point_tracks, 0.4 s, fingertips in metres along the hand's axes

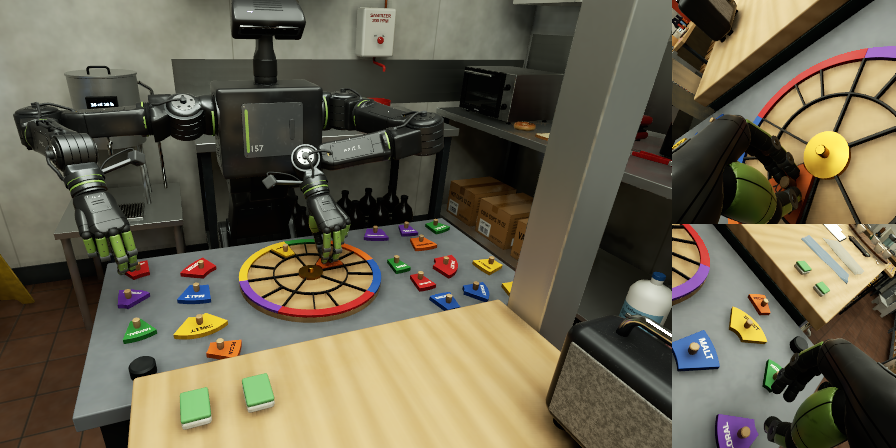R -401 73 802, 1 91 41, 65 30 -70, 22, tips 15 28 124, 24 65 125, 6 65 125, -10 40 66, -21 39 60. L -24 72 971, 2 92 39, -52 -32 79, 8, tips 15 -34 124, 23 -55 125, 6 -58 126, -10 -43 56, -22 -42 51. Base. Camera 522, 3 -90 -43
0: (107.3, 202.1, 0.754)
1: (118.6, 257.6, 0.817)
2: (125.5, 265.8, 0.788)
3 thumb: (0.015, 0.028, 0.124)
4 index: (0.024, 0.065, 0.125)
5 middle: (0.006, 0.065, 0.125)
6 ring: (-0.010, 0.040, 0.066)
7 little: (-0.021, 0.039, 0.060)
10: (322.8, 205.5, 0.924)
11: (321.3, 252.5, 0.982)
12: (327.4, 257.2, 0.960)
13 thumb: (0.015, -0.034, 0.124)
14 index: (0.023, -0.055, 0.125)
15 middle: (0.006, -0.058, 0.126)
16 ring: (-0.010, -0.043, 0.056)
17 little: (-0.022, -0.042, 0.051)
base: (0.000, 0.000, 0.000)

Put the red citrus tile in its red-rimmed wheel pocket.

0: (107.3, 202.0, 0.754)
1: (118.5, 257.6, 0.817)
2: (125.4, 265.7, 0.788)
5 middle: (0.006, 0.066, 0.125)
7 little: (-0.021, 0.039, 0.059)
10: (323.2, 196.7, 0.915)
11: (319.4, 243.2, 0.980)
12: (330.2, 251.0, 0.943)
13 thumb: (0.015, -0.025, 0.124)
14 index: (0.023, -0.069, 0.125)
15 middle: (0.006, -0.068, 0.125)
16 ring: (-0.010, -0.040, 0.063)
17 little: (-0.021, -0.039, 0.057)
